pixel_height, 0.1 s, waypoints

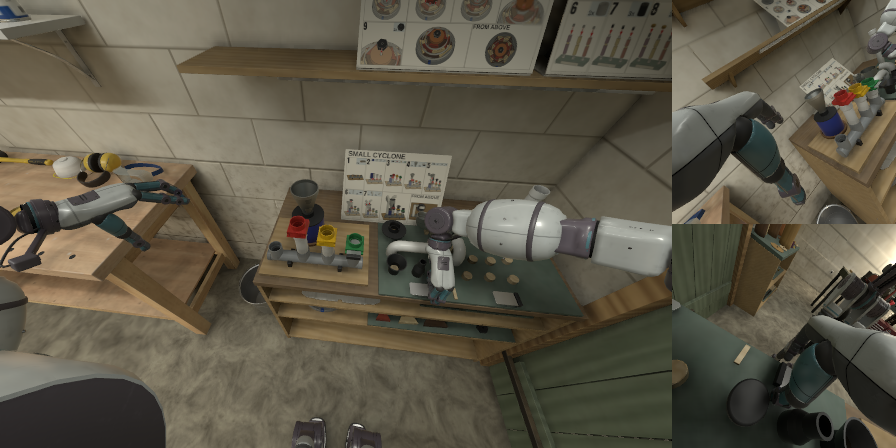R 327 722 331, 0 100 0, -12 0 -99, 37, tips 21 18 154, 21 97 154, 9 54 93. L -435 419 373, 24 91 34, -54 41 -74, 119, tips 21 14 152, 30 -130 154, 6 -130 154. Base. Camera 754, 0 75 66, 100 0 0

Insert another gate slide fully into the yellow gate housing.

R431288033500500500498t500502500i500498500m500500500 L161220335 B500500500
